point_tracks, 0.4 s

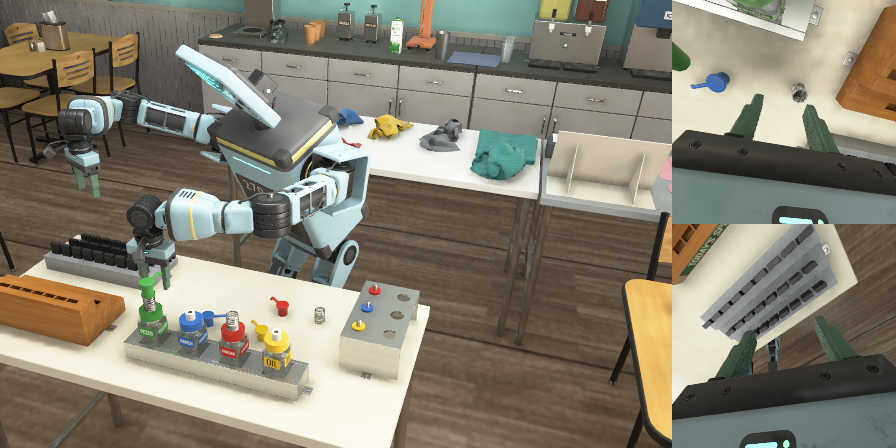R -729 -104 1778, -3 87 49, -74 -34 57, 75. L -470 152 1579, -2 87 49, -96 -15 22, 51. Base. Camera 1049, 3 -87 -49
0: (80.0, 149.8, 1.720)
1: (95.5, 192.9, 1.751)
2: (79.2, 182.9, 1.805)
10: (149.1, 242.0, 1.520)
11: (142.9, 279.0, 1.587)
12: (167.3, 283.7, 1.571)
base: (0.000, 0.000, 0.000)

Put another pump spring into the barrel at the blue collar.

0: (80.0, 149.8, 1.720)
1: (95.4, 192.9, 1.751)
2: (79.2, 183.0, 1.805)
10: (143.6, 258.3, 1.571)
11: (137.6, 293.4, 1.638)
12: (161.2, 298.2, 1.622)
